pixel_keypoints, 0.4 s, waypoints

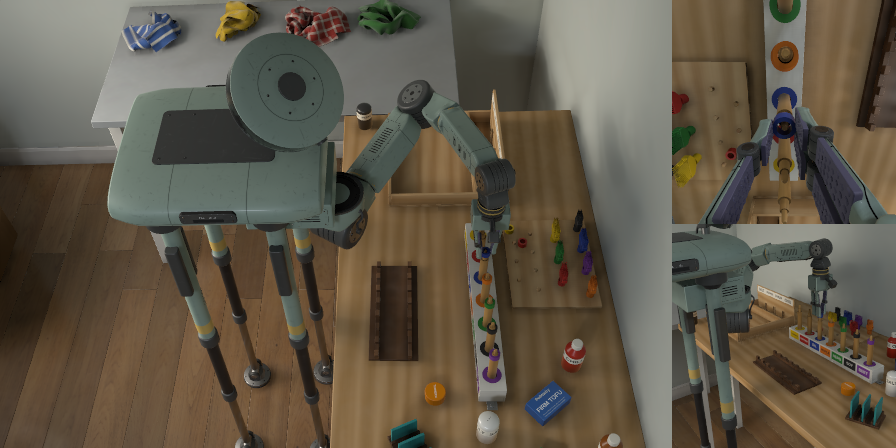R 359 55 1876, 7 64 77, -100 2 8, 21. Base. Camera 1680, -7 -63 -77

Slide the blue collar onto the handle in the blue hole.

R652489504655537504641536503 B500500500
